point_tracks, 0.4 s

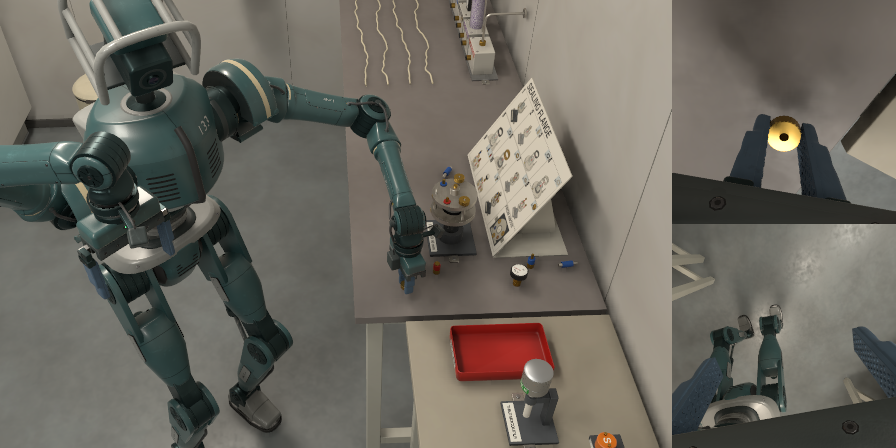R -306 67 1096, 3 72 69, -69 52 -51, 110. L 168 144 1723, 3 73 69, 31 65 -70, 24. Base. Camera 1337, -3 -72 -69
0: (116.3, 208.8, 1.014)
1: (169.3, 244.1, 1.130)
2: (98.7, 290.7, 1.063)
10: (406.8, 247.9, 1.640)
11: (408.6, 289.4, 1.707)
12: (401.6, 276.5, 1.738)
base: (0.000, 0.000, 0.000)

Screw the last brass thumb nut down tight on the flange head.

0: (116.2, 208.5, 1.014)
1: (169.3, 243.9, 1.130)
2: (98.7, 290.4, 1.063)
10: (415.2, 209.9, 1.624)
11: (416.4, 249.2, 1.701)
12: (410.2, 244.9, 1.712)
